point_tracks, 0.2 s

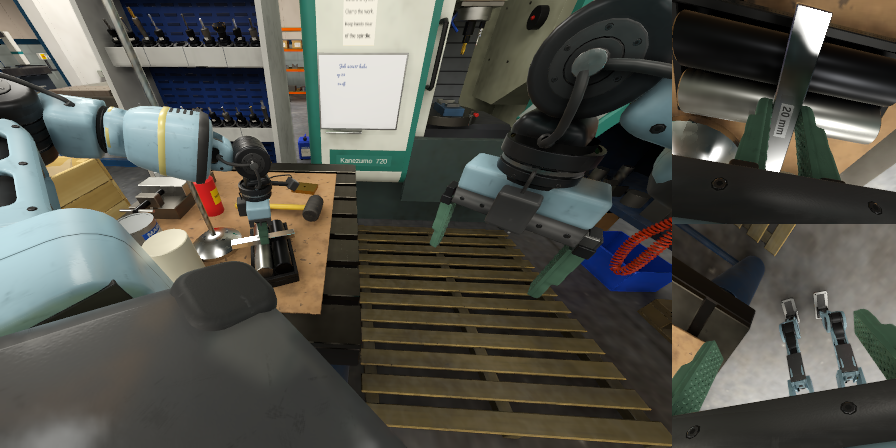R 191 45 291, 0 78 63, 73 43 -54, 110. L -185 31 578, -6 79 61, 29 60 -75, 21. Camera 1372, 0 -78 -63
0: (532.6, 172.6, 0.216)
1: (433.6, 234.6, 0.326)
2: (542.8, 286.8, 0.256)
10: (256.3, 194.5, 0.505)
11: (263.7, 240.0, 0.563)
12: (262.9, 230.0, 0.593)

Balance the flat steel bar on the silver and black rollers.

0: (533.3, 172.7, 0.216)
1: (433.8, 234.8, 0.326)
2: (543.4, 287.1, 0.256)
10: (256.3, 194.9, 0.506)
11: (263.8, 242.4, 0.558)
12: (262.7, 228.5, 0.600)
